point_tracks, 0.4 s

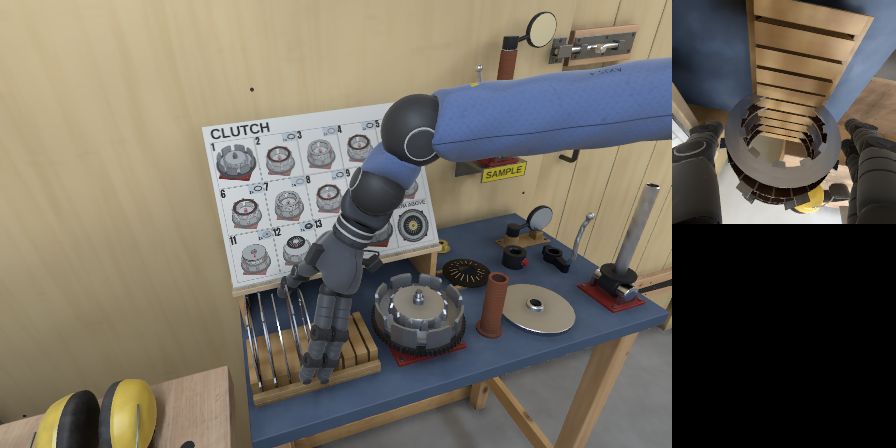R -60 166 614, -45 82 35, 37 52 -77, 152, tips 0 -92 176, 15 90 178, -15 90 178. Base. Camera 535, -6 -87 -50
0: (331.2, 267.0, 0.572)
1: (285.0, 289.4, 0.680)
2: (315.8, 367.0, 0.548)
3: (0.000, -0.092, 0.176)
4: (0.015, 0.090, 0.178)
5: (-0.015, 0.090, 0.178)
base: (0.000, 0.000, 0.000)

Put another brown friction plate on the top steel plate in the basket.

0: (331.3, 268.8, 0.573)
1: (285.1, 290.8, 0.681)
2: (315.8, 368.6, 0.549)
3: (0.000, -0.099, 0.172)
4: (0.015, 0.098, 0.174)
5: (-0.015, 0.091, 0.176)
